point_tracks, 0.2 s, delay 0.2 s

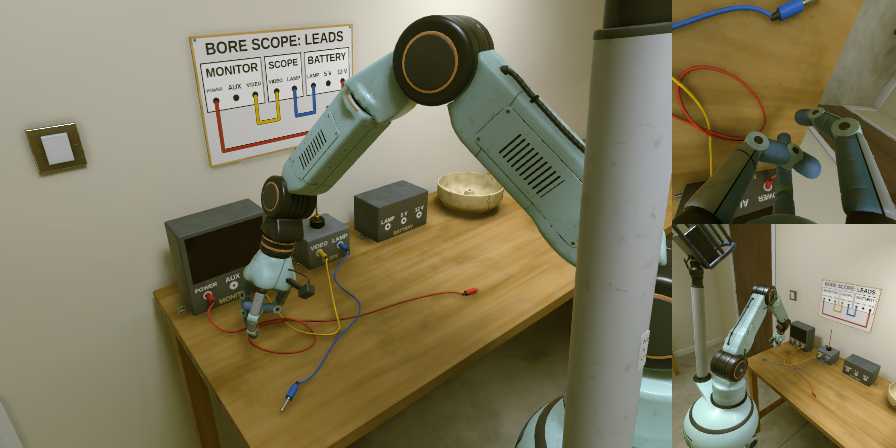R -145 189 857, -26 93 26, -90 -14 -41, 31, tips 0 28 102, 20 11 146, -17 10 147. Base. Camera 629, -3 -89 -45
0: (271.2, 265.9, 0.826)
1: (270.2, 324.9, 0.867)
2: (243.4, 323.6, 0.846)
3: (0.000, 0.028, 0.102)
4: (0.020, 0.011, 0.146)
5: (-0.017, 0.010, 0.147)
base: (0.000, 0.000, 0.000)

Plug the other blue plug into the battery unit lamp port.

0: (277.1, 271.7, 0.803)
1: (279.4, 330.3, 0.850)
2: (254.8, 335.0, 0.818)
5: (-0.017, 0.009, 0.146)
